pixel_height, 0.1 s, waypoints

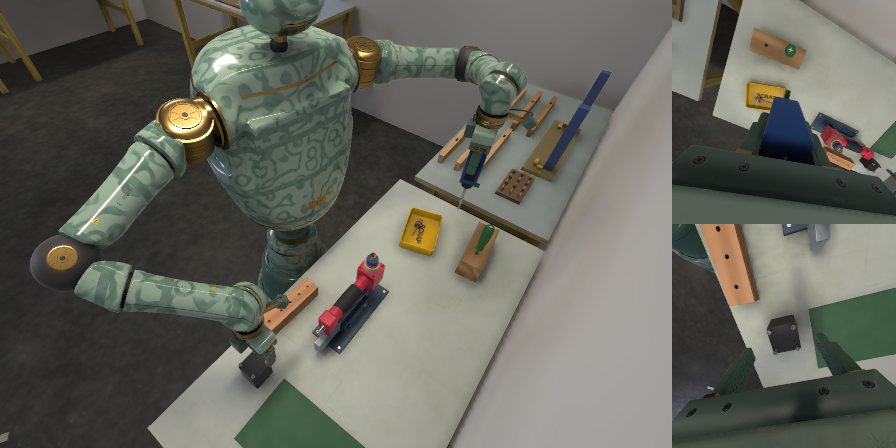R -169 829 333, -1 100 1, 78 1 -62, 85. L 363 575 713, 2 100 -1, -43 0 -90, 42. Base. Camera 968, 2 75 66, 100 -2 0

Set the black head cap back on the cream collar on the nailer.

R251357109499500501500 L473163394500501500490 B500500500
